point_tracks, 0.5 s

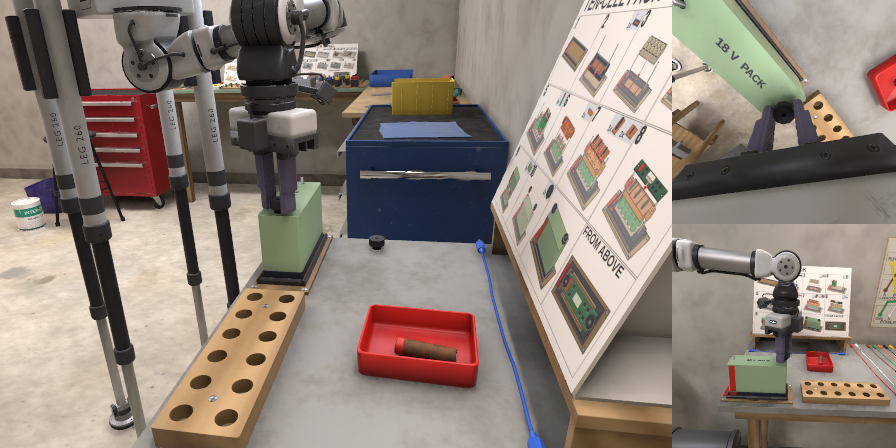R -77 -31 630, 3 93 37, 79 21 -58, 24. Camera 327, -3 -93 -37
0: (270.2, 108.4, 0.585)
1: (265.7, 197.1, 0.642)
2: (289.6, 203.0, 0.617)

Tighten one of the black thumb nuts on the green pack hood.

0: (270.1, 108.4, 0.585)
1: (279.8, 195.1, 0.649)
2: (274.9, 205.2, 0.610)
